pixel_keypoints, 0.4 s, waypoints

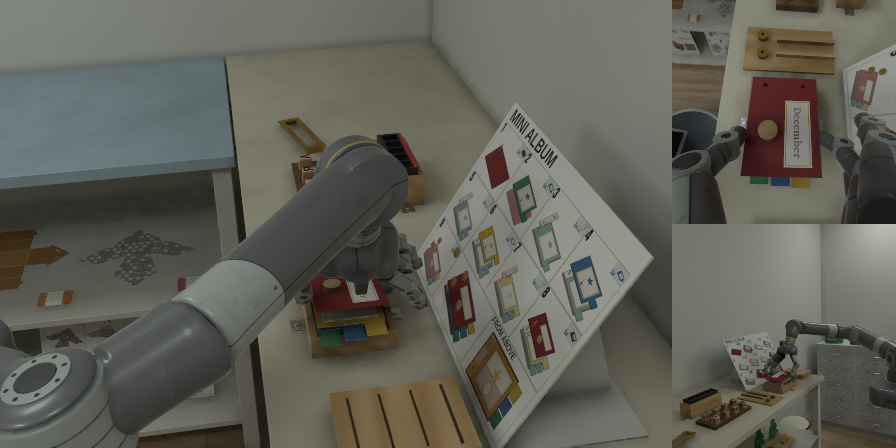R 18 88 1147, -4 48 87, 99 -11 10, 95, tips 0 -62 176, 30 100 175, 0 57 178, -30 95 177. Base. Camera 746, -3 -86 -52

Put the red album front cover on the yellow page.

R516544505476609505547595504t500506500i500500500m500490500r500500500 B499500500
